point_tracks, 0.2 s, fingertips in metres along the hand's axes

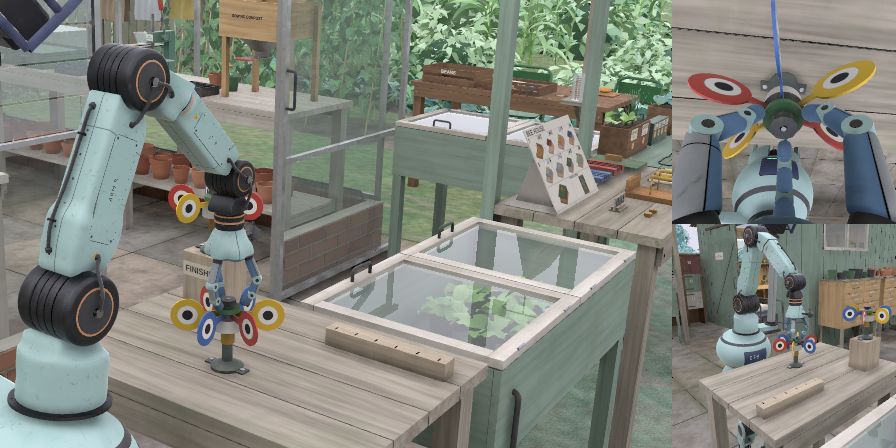R -215 148 1886, -4 96 29, 53 26 -81, 48, tips 0 -32 147, 27 15 146, -28 17 147. Base. Camera 852, 5 -96 -29
0: (228.1, 240.1, 1.852)
1: (220.2, 291.7, 1.913)
2: (234.9, 302.9, 1.858)
3 thumb: (0.000, -0.032, 0.147)
4 index: (0.027, 0.015, 0.146)
5 middle: (-0.028, 0.017, 0.147)
base: (0.000, 0.000, 0.000)

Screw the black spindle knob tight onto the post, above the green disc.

0: (228.1, 239.4, 1.851)
1: (220.1, 291.0, 1.913)
2: (234.9, 302.2, 1.858)
4 index: (0.028, 0.015, 0.146)
